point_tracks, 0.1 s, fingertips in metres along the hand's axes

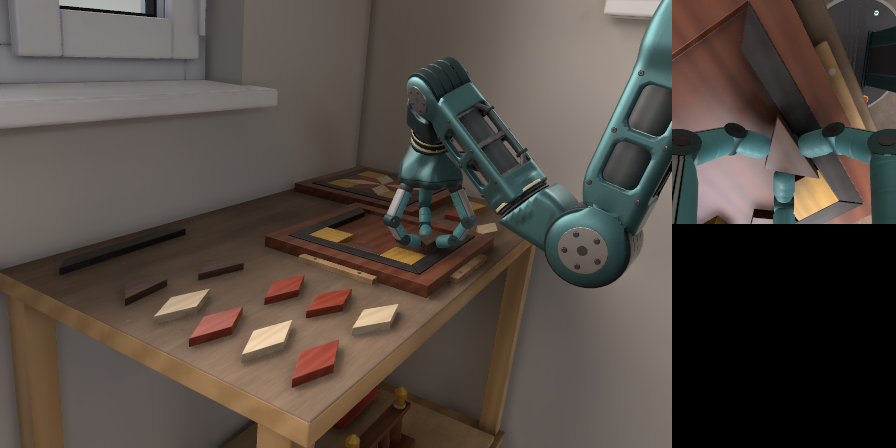R 136 32 879, 0 96 26, -6 26 -96, 27, tips 0 -21 136, 19 11 136, -19 11 136. Base. Camera 308, 8 -95 -30
0: (429.2, 165.0, 0.847)
1: (424.8, 240.1, 0.901)
2: (427.6, 249.4, 0.856)
3 thumb: (0.000, -0.021, 0.136)
4 index: (0.019, 0.011, 0.136)
5 middle: (-0.019, 0.011, 0.136)
base: (0.000, 0.000, 0.000)

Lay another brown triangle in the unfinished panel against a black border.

0: (428.8, 167.1, 0.848)
1: (424.6, 242.3, 0.901)
2: (427.2, 251.0, 0.859)
3 thumb: (0.000, -0.020, 0.135)
4 index: (0.017, 0.010, 0.135)
5 middle: (-0.017, 0.010, 0.135)
